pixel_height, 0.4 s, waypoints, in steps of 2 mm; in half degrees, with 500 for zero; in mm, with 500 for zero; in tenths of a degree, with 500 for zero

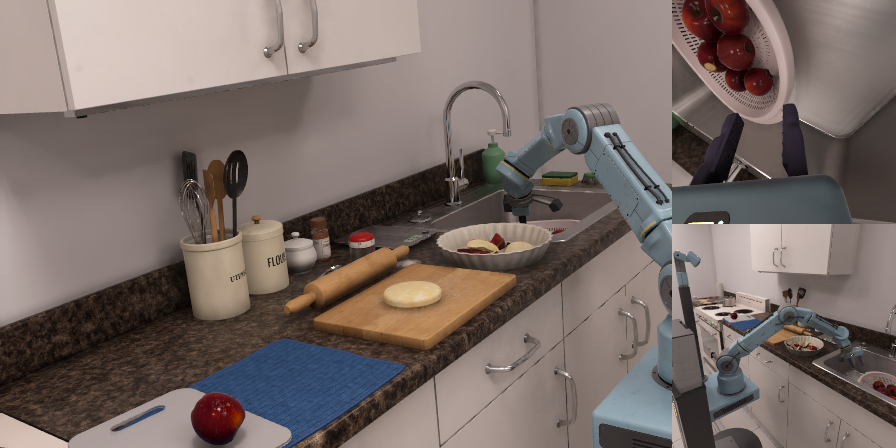R 440 544 1999, 16 86 48, -28 51 -81, 42. Base. Camera 1448, -3 24 97, 99 11 0

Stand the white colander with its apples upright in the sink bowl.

R524196494500500500500 B500500500
